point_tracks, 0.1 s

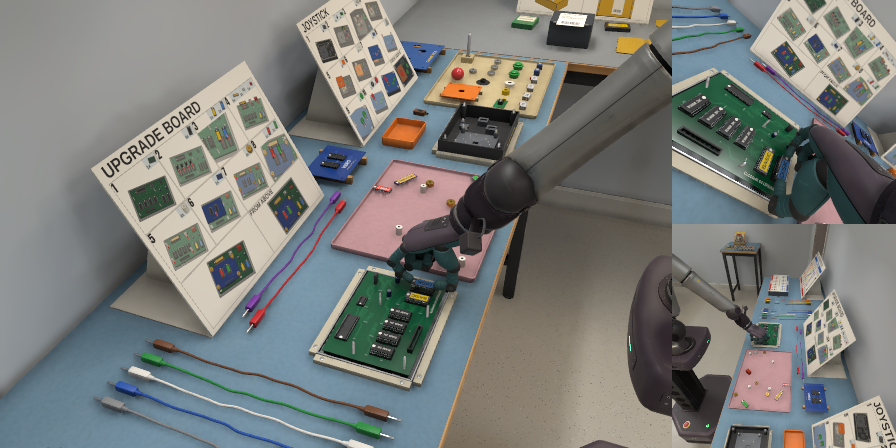R 139 99 1030, 3 82 58, -91 -22 36, 19, tips 17 22 107, 17 70 108, 6 44 66, -10 42 58, -22 41 53. Base. Camera 693, -3 -82 -57
0: (425.7, 223.7, 0.961)
1: (434.0, 288.3, 1.023)
2: (410.3, 282.0, 1.037)
3: (0.017, 0.022, 0.107)
4: (0.017, 0.070, 0.108)
5: (0.006, 0.044, 0.066)
6: (-0.010, 0.042, 0.058)
7: (-0.022, 0.041, 0.053)
base: (0.000, 0.000, 0.000)

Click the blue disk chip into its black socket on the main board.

0: (425.7, 224.8, 0.961)
1: (429.5, 288.1, 1.026)
2: (414.6, 284.1, 1.035)
3: (0.017, 0.024, 0.106)
4: (0.018, 0.066, 0.107)
6: (-0.011, 0.042, 0.058)
7: (-0.021, 0.041, 0.053)
